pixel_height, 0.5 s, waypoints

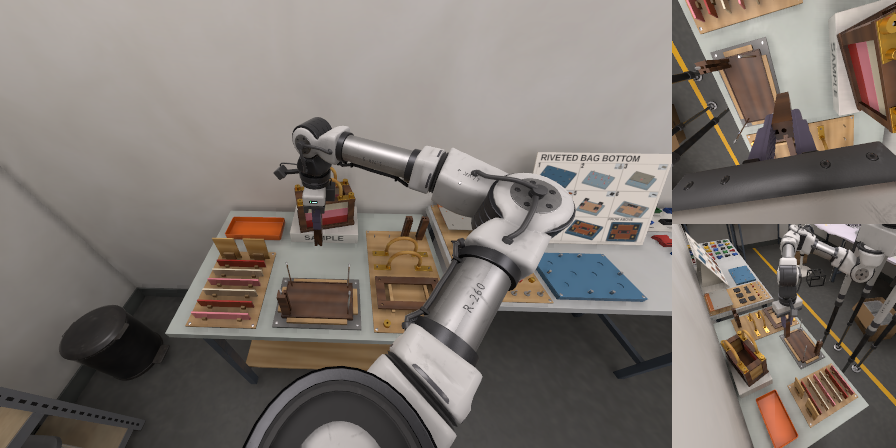R -48 426 448, -1 100 -2, 3 2 100, 21. Base. Camera 664, 0 70 72, 100 0 0

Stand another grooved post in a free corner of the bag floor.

R281235237499500501479 B500500500
